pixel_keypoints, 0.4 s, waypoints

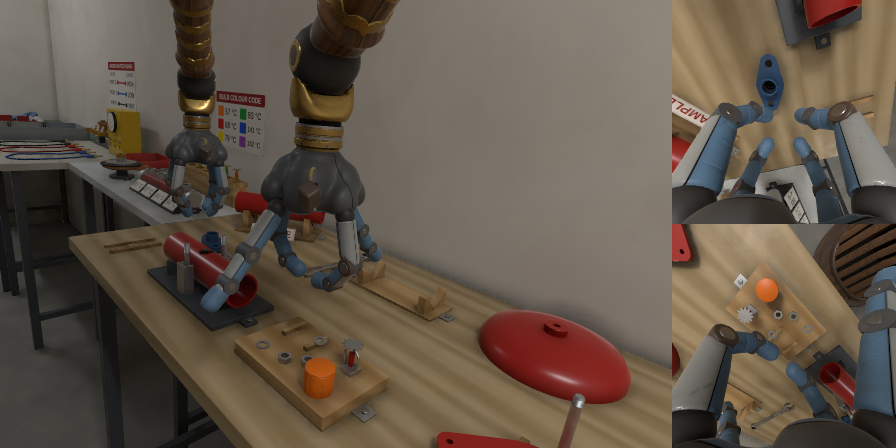R -39 79 550, -10 96 28, -70 -26 67, 20, tips 0 -22 160, 140 0 163, 0 18 158, -141 0 162. L -328 -41 958, -9 96 28, -30 24 -92, 50, tips 0 34 179, 35 0 179, 0 -35 179, -35 0 179. Base. Camera 1238, 9 -95 -29

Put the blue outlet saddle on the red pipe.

R477457499483595494459575506t500497503i507500495m500507504r494500495 L376402462368485466384476462t500500500i500500500m500500500r499500500 B500500500
